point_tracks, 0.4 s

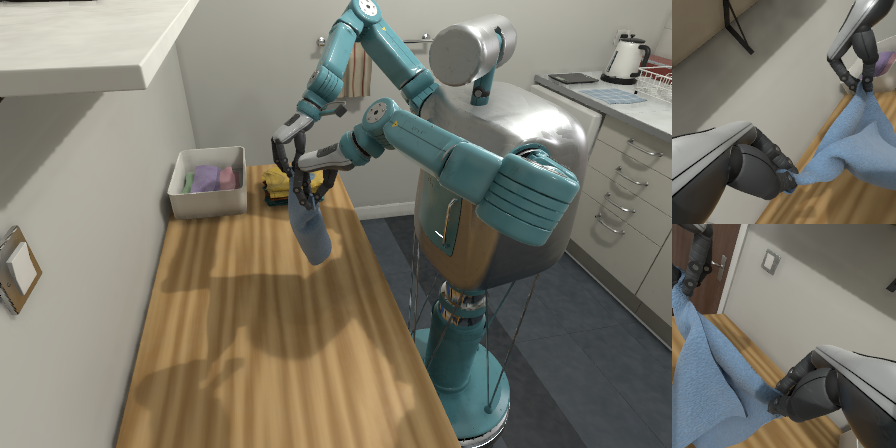R -111 -130 1020, 1 92 38, -90 18 -40, 0, tips 17 39 125, 21 52 126, 3 47 126. L -50 -47 829, -20 80 57, 97 23 2, 0, tips 14 -42 124, 22 -49 125, 4 -47 126. Base. Camera 772, 0 -83 -56
0: (286.9, 120.1, 0.974)
1: (293.5, 169.4, 1.024)
2: (285.8, 170.4, 1.016)
3: (0.017, 0.039, 0.125)
4: (0.021, 0.052, 0.126)
5: (0.003, 0.047, 0.126)
10: (320.6, 145.1, 0.761)
11: (314.6, 200.8, 0.829)
12: (304.9, 198.5, 0.829)
13: (0.014, -0.042, 0.124)
14: (0.022, -0.049, 0.125)
15: (0.004, -0.047, 0.126)
base: (0.000, 0.000, 0.000)

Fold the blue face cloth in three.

0: (296.0, 115.6, 0.959)
1: (294.1, 164.1, 1.020)
2: (286.3, 164.1, 1.012)
3: (0.021, 0.082, 0.101)
4: (0.018, 0.024, 0.110)
5: (0.006, 0.033, 0.117)
10: (319.0, 155.2, 0.768)
11: (312.8, 210.1, 0.834)
12: (302.9, 208.7, 0.831)
13: (0.021, -0.080, 0.101)
14: (0.018, -0.022, 0.109)
15: (0.006, -0.033, 0.117)
